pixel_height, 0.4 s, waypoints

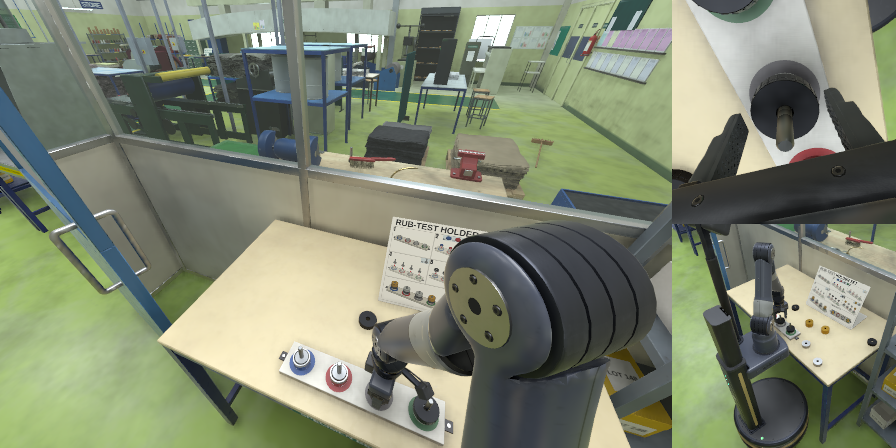R 112 688 244, 0 100 0, -43 0 -90, 70. Base. Camera 753, 0 61 79, 100 0 0

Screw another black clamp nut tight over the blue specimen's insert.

R410373098500500500500 B500500500
